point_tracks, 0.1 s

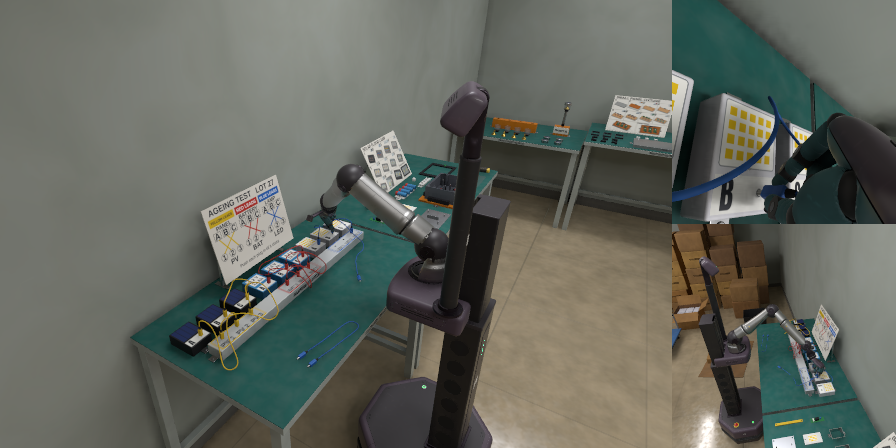R -23 20 2018, 34 74 58, -47 -40 79, 1, tips 15 34 125, 16 56 126, 7 45 64, -10 42 57, -22 41 52. Base. Camera 1040, 0 -88 -47
0: (320.7, 207.7, 1.949)
1: (331.2, 228.3, 2.010)
2: (329.1, 226.4, 2.026)
3: (0.015, 0.034, 0.125)
4: (0.016, 0.056, 0.126)
5: (0.007, 0.045, 0.064)
6: (-0.010, 0.042, 0.057)
7: (-0.022, 0.041, 0.052)
base: (0.000, 0.000, 0.000)

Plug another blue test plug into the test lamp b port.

0: (321.2, 209.1, 1.951)
1: (331.6, 229.6, 2.012)
2: (329.6, 227.8, 2.028)
3: (0.018, 0.059, 0.115)
4: (0.021, 0.029, 0.114)
6: (-0.010, 0.043, 0.056)
7: (-0.022, 0.042, 0.051)
